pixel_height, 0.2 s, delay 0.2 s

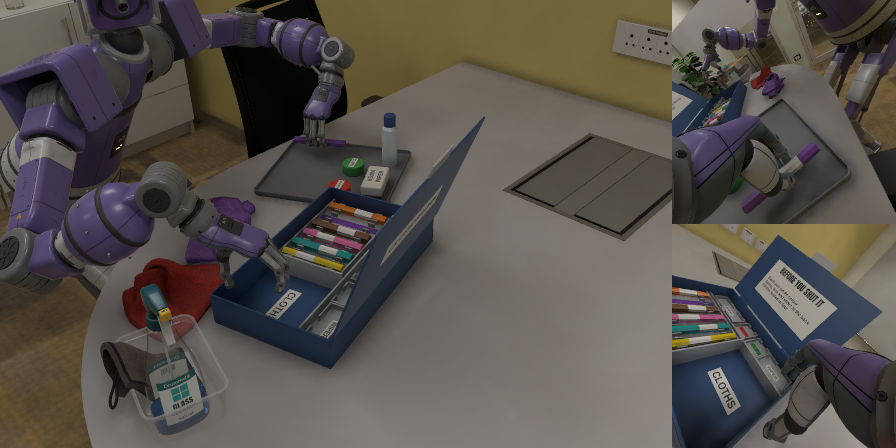R -168 714 899, 8 100 -1, 100 -8 -6, 72, tips 15 3 124, 21 90 126, 4 91 125, -13 91 121. L -88 805 1584, -5 100 1, 40 1 91, 12, tips 16 -33 124, 21 -61 125, 4 -59 125, -12 -56 122. Base. Camera 847, -2 56 83, 100 4 0

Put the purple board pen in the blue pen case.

R254279133500500500499t500500500i500500500m500500500r500500500 L323129093500500500488t500485496i499509497m500503499r500503499 B500500500
